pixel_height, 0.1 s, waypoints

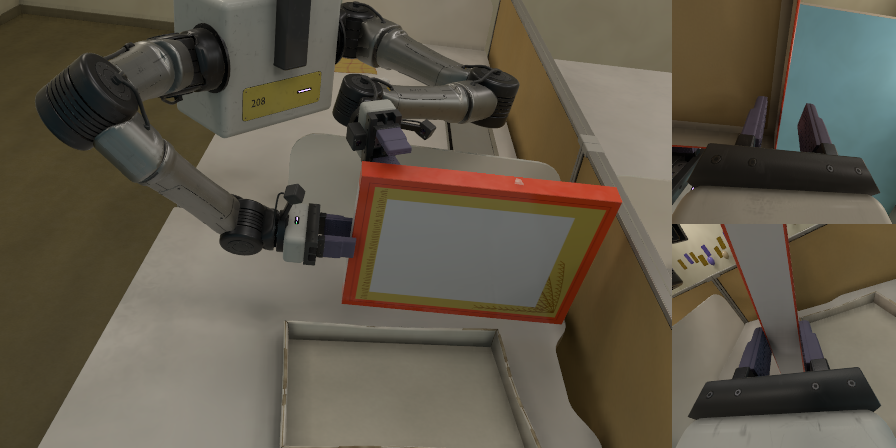R 77 631 959, 100 2 -2, -2 17 -98, 37. L 135 481 955, 33 15 -93, -1 -99 -16, 41. Base. Camera 838, 5 53 84, 100 -9 0

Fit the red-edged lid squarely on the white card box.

R347236207500500499464 L394145370505502485500 B500500500
